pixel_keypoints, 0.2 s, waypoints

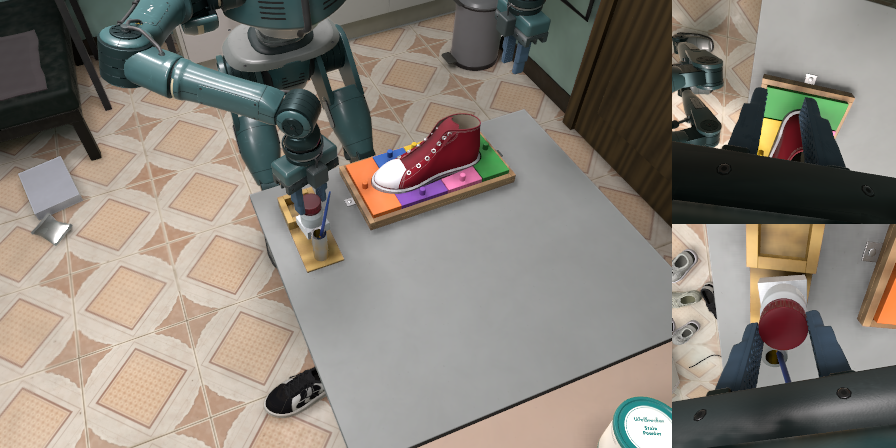R -48 -43 1087, 6 63 77, 77 -52 37, 39. L 357 -328 1180, 6 63 78, 35 72 -60, 30. Base. Camera 1647, -6 -63 -77

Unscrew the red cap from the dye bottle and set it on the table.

R462377504457455508481440500 L686176500 B500500500
